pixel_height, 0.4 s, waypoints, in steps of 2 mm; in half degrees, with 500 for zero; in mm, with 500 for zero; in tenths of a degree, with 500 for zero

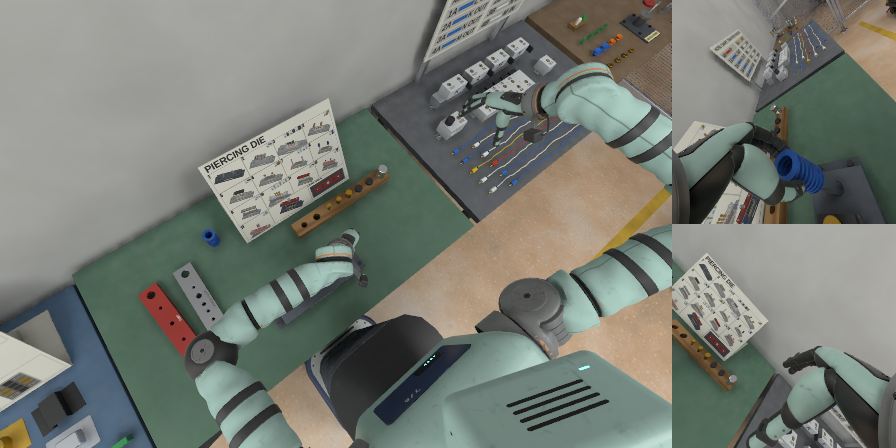R 362 540 446, 0 100 0, -61 0 79, 81, tips 13 -10 103, 20 89 104, 5 90 105. L 98 820 245, 0 100 0, -39 0 -92, 31, tips 13 -17 104, 20 -61 105, 6 -61 105. Base. Camera 1844, 8 93 36, 100 -8 0

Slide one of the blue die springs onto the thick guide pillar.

R479126652t500500500i500500500m500500500 L345252488500500500485t501487497i499507499m500507498 B500500500
